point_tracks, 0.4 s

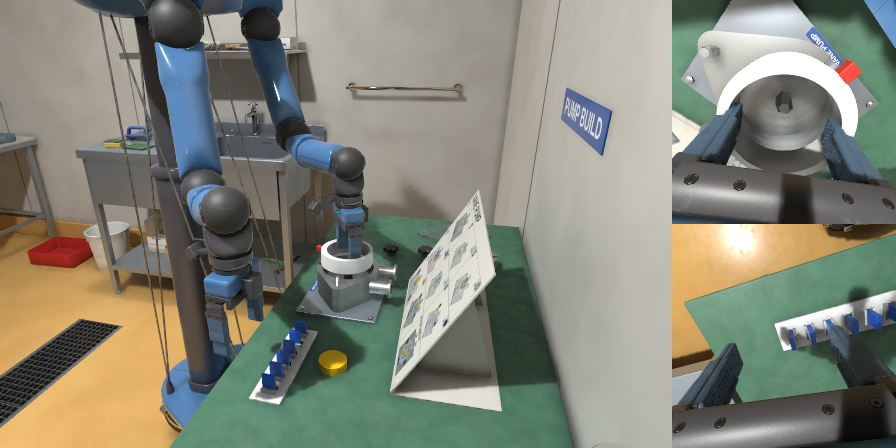R -167 184 776, 2 93 38, 37 -36 86, 94. L 31 67 1103, 1 92 39, -29 -37 88, 85. Base. Camera 596, -2 -92 -38
0: (231.5, 267.7, 0.731)
1: (219.6, 348.6, 0.727)
2: (255.9, 311.7, 0.825)
10: (347.3, 204.8, 1.056)
11: (340.9, 241.7, 1.149)
12: (354.4, 259.6, 1.056)
base: (0.000, 0.000, 0.000)

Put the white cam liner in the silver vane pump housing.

0: (231.6, 267.3, 0.731)
1: (219.7, 348.2, 0.728)
2: (256.0, 311.3, 0.825)
10: (347.4, 206.1, 1.057)
11: (340.7, 242.7, 1.152)
12: (354.8, 261.3, 1.054)
